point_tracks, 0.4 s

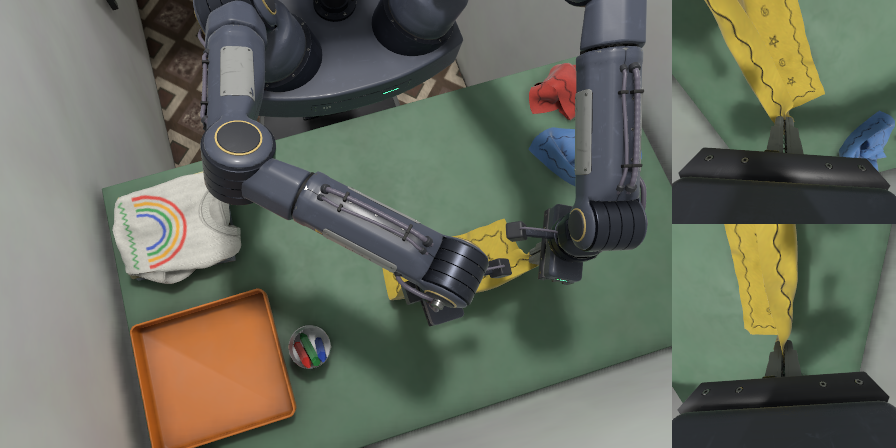R 145 114 824, 0 25 97, 29 93 -24, 2. L 343 55 839, 1 25 97, 19 -95 24, 2. Base. Camera 984, 0 -25 -97
0: (436.0, 282.0, 0.708)
1: (419.7, 285.0, 0.827)
2: (424.1, 297.5, 0.822)
10: (568.4, 240.2, 0.723)
11: (537.1, 248.9, 0.842)
12: (535.8, 261.4, 0.836)
base: (0.000, 0.000, 0.000)

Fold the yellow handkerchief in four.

0: (436.4, 290.8, 0.724)
1: (420.3, 292.4, 0.843)
2: (424.8, 305.3, 0.838)
10: (565.6, 249.9, 0.739)
11: (535.4, 256.9, 0.858)
12: (533.7, 269.7, 0.853)
